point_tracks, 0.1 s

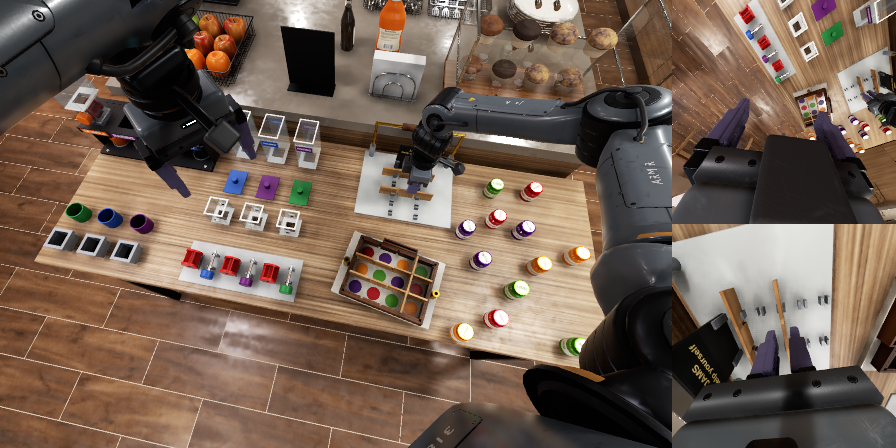R 222 -111 892, 0 41 91, -18 90 -40, 19. L -170 -81 431, 0 40 91, 80 -55 24, 94. Base. Camera 1605, 0 -40 -91
0: (422.2, 160.2, 0.782)
1: (412.0, 179.1, 0.900)
2: (410.9, 190.5, 0.884)
10: (172.3, 98.9, 0.321)
11: (249.0, 145.3, 0.445)
12: (176.3, 186.3, 0.417)
base: (0.000, 0.000, 0.000)

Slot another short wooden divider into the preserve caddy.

0: (418.6, 161.9, 0.791)
1: (408.9, 180.4, 0.908)
2: (407.8, 191.7, 0.893)
10: (172.3, 98.9, 0.321)
11: (248.9, 145.2, 0.445)
12: (176.2, 186.3, 0.417)
